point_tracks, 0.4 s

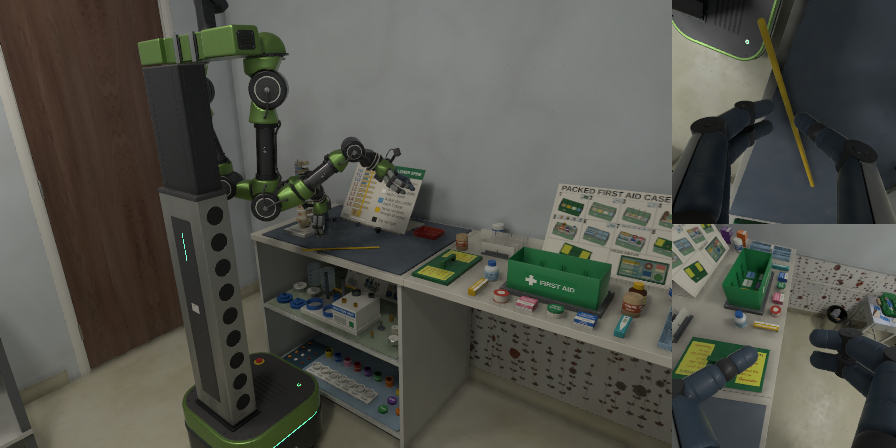R 245 -110 1479, 68 65 -34, -52 10 -85, 45, tips 0 -32 129, 12 30 130, -12 31 131. L -51 35 1846, 7 94 32, 43 -32 85, 19, tips 0 19 145, 12 -17 147, -12 -18 146. Base. Camera 1507, -6 -95 -32
0: (383.2, 167.4, 1.520)
1: (413.2, 189.1, 1.507)
2: (405.7, 189.9, 1.452)
3: (0.000, -0.032, 0.129)
4: (0.012, 0.030, 0.130)
5: (-0.012, 0.031, 0.131)
10: (320.2, 203.4, 1.807)
11: (324.7, 229.9, 1.863)
12: (320.3, 233.1, 1.830)
13: (0.000, 0.019, 0.145)
14: (0.012, -0.017, 0.147)
15: (-0.012, -0.018, 0.146)
base: (0.000, 0.000, 0.000)

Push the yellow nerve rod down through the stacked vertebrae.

0: (383.0, 167.3, 1.520)
1: (413.0, 189.0, 1.507)
2: (405.5, 189.8, 1.451)
10: (304.3, 202.2, 1.810)
11: (308.9, 228.6, 1.867)
12: (306.7, 231.9, 1.830)
14: (0.012, -0.018, 0.146)
